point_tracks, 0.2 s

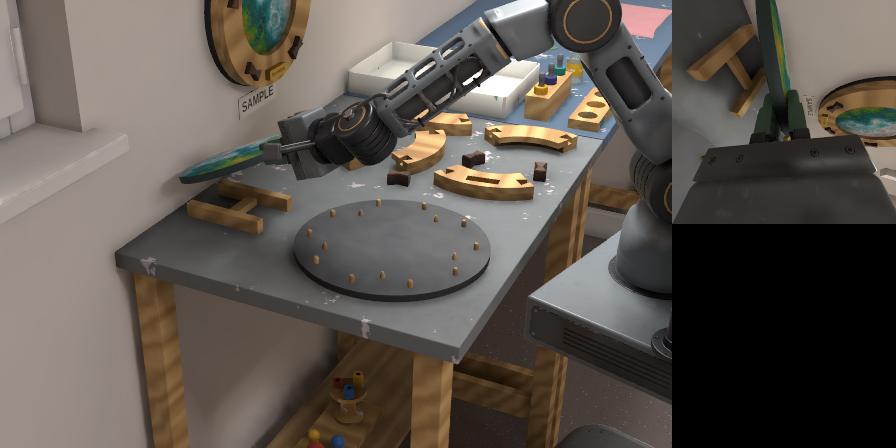R -96 -116 1535, -74 8 67, -31 -92 -23, 13. Base. Camera 749, -1 -88 -47
0: (330.0, 139.0, 1.455)
1: (277.1, 159.2, 1.539)
2: (270.3, 139.4, 1.531)
base: (0.000, 0.000, 0.000)

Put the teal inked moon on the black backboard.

0: (351.1, 141.4, 1.427)
1: (297.0, 156.4, 1.514)
2: (293.0, 143.8, 1.509)
